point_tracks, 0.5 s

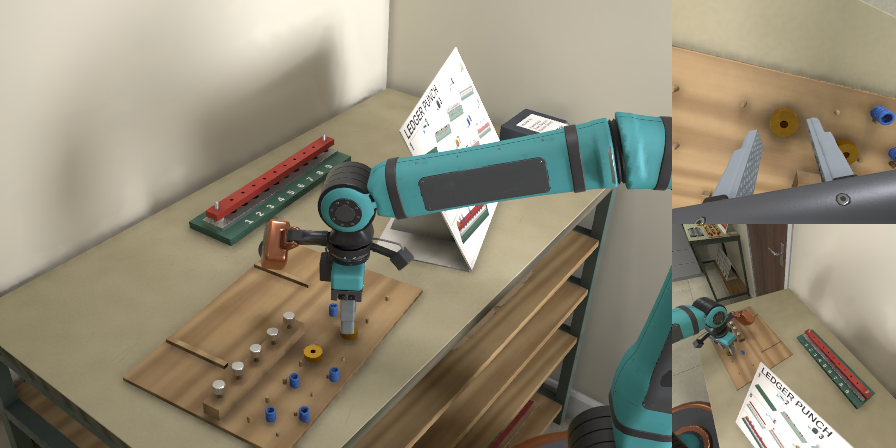R 21 148 1274, 0 84 55, -9 55 -83, 44. Base. Camera 878, 0 -83 -55
0: (348.4, 253.8, 1.209)
1: (349.3, 301.9, 1.301)
2: (346.2, 327.4, 1.248)
base: (0.000, 0.000, 0.000)

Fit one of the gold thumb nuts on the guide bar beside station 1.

0: (349.0, 266.5, 1.221)
1: (349.9, 313.3, 1.314)
2: (346.9, 338.9, 1.260)
